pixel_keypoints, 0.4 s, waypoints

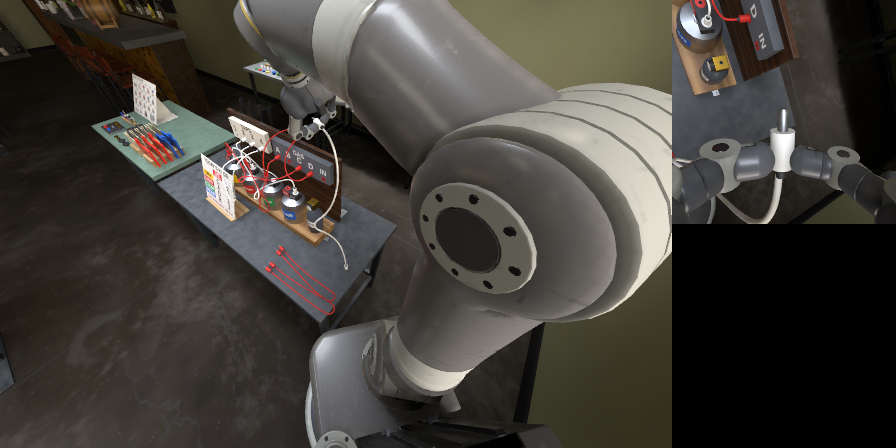R -41 -262 593, 18 11 98, 76 -64 -7, 9, tips 0 -19 158, 30 95 176, 0 14 160, -30 94 176. Base. Camera 1729, 0 -64 -77

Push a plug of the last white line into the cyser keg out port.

R445347573465387553469378555t500506497i500498501m500489494r500499500 B500500501
